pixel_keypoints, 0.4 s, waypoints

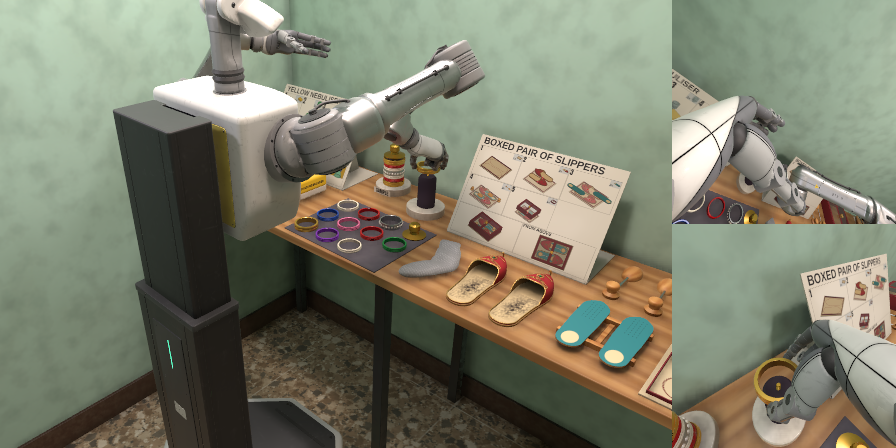R 280 -177 1790, 7 48 87, 99 8 -13, 45, tips 12 9 134, 17 92 136, 7 49 68, -11 47 60. L -58 -491 1640, 86 36 -35, -47 30 -83, 104, tips 9 10 133, 25 -112 135, 6 -113 135, -11 -113 131. Base. Camera 857, -1 -88 -47

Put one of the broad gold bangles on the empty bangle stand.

R592405517581438515598440516t500511500i501489500m500500500r500499500 L443219500467237500489233500t500500500 B500500500
